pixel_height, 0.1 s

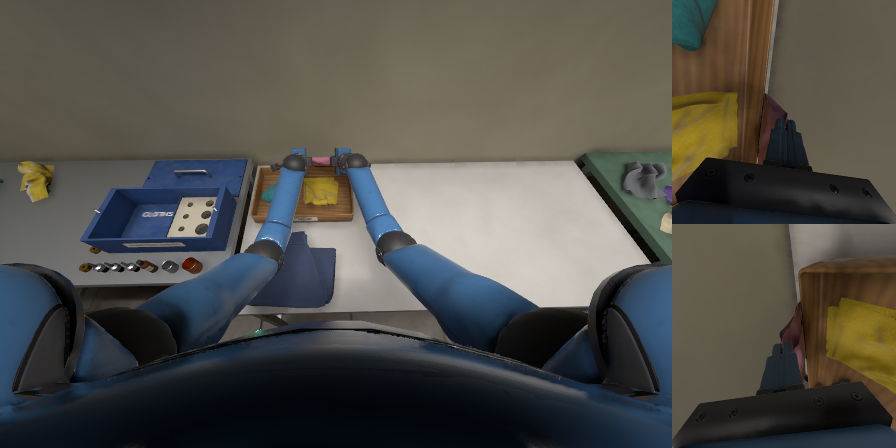R -5 667 694, -31 59 74, 0 78 -62, 2. L -138 669 695, -2 62 78, 0 -78 62, 3. Base. Head 0 60. Camera 826, 0 87 50, 100 0 0

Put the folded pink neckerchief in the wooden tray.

R334161150496500500499 L302162148496500500497 B500500500
